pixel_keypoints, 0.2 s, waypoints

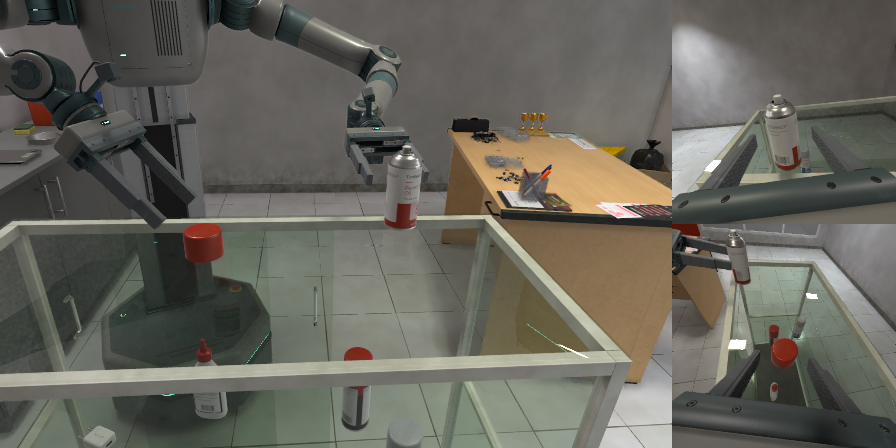R -257 -28 695, 68 72 18, -20 41 -89, 85. L 114 -91 835, 20 60 -77, -98 7 -20, 98. Camera 1233, 2 -91 -42

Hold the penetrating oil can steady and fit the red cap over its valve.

R296418512369481511337522513 L547399466535449462596443463
